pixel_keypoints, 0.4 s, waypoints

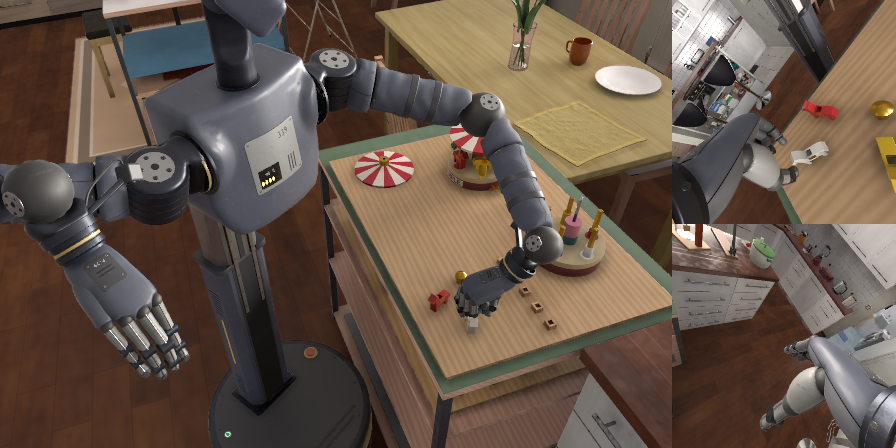R -241 142 720, 5 74 67, 76 40 -51, 96, tips 15 -12 123, 21 106 124, 4 106 125, -13 107 122, -28 104 102. L 300 188 1192, 5 79 61, 100 -3 -4, 23, tips 15 -21 125, 15 -73 126, 6 -43 74, -10 -40 67, -21 -39 59. Base. Camera 1903, -5 -74 -67

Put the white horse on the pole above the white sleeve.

R287566500 L643567501648629500625629501t499500500i500500500m500500500r500500500l500500500 B500500500
